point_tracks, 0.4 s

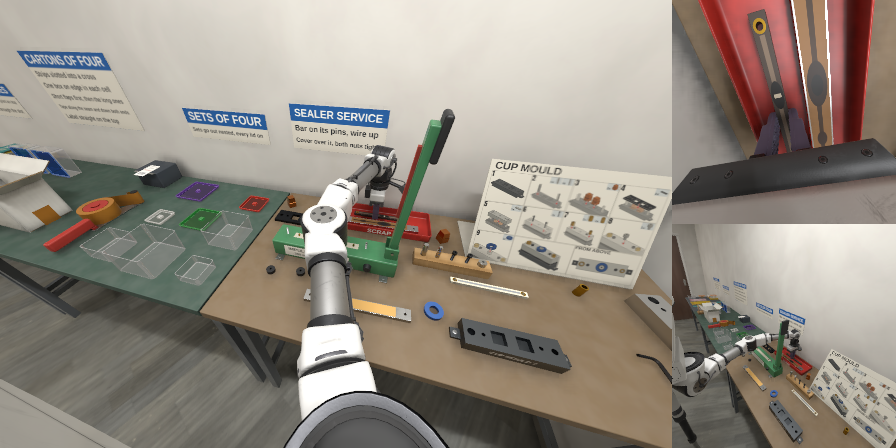R 149 -37 840, 2 76 65, -23 63 -74, 15. Base. Camera 1338, 0 -76 -65
0: (378.0, 185.4, 0.762)
1: (375.1, 210.5, 0.853)
2: (374.2, 216.1, 0.827)
base: (0.000, 0.000, 0.000)

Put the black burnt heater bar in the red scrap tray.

0: (377.8, 186.8, 0.766)
1: (375.1, 210.5, 0.862)
2: (373.8, 218.5, 0.825)
